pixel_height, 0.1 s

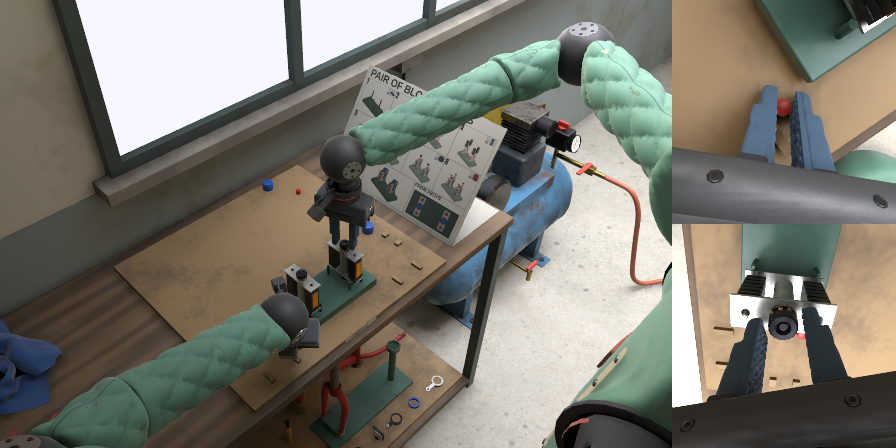R 9 904 965, 1 100 0, -90 1 43, 28. L -95 1020 791, 1 89 45, 100 0 -3, 12. Camera 1050, -1 66 75, 100 1 0

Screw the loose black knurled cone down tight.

R344240145500445501500 L293342029500500500488
